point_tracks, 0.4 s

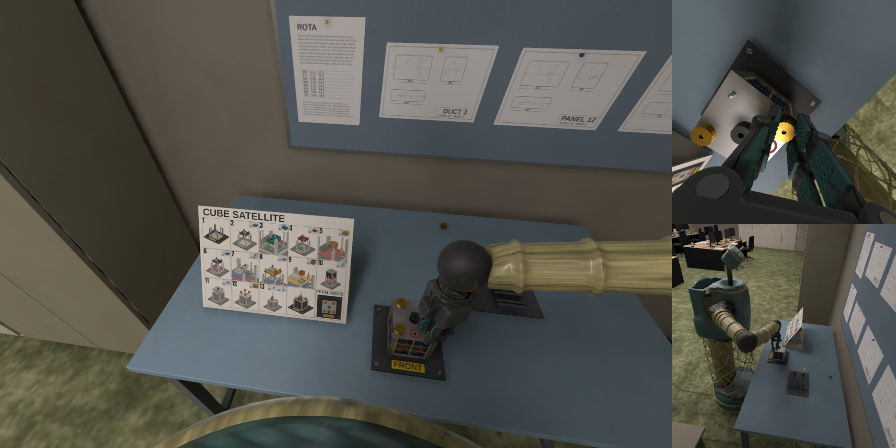R 218 239 640, 0 73 68, 24 66 -71, 19. Base. Camera 749, 0 -73 -68
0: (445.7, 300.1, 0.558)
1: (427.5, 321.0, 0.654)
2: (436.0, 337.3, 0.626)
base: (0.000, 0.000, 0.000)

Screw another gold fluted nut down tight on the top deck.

0: (445.6, 299.7, 0.557)
1: (424.6, 319.4, 0.656)
2: (438.8, 338.5, 0.623)
